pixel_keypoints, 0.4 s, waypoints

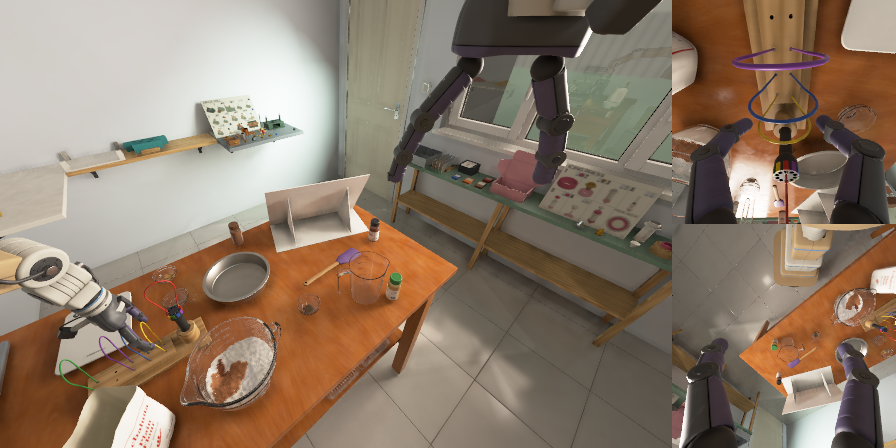R 135 -54 249, 0 79 61, -100 -2 2, 126, tips 0 -74 146, 0 74 147. L -482 273 628, 15 70 70, -65 -47 60, 75, tips 0 46 146, 0 -46 147. Base. Head 1 38. Camera 724, 0 -79 -62

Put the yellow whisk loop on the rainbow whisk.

R690185498706419499560417499i500500500 L273627499308643491313676509t500489500i500512500 B500500500
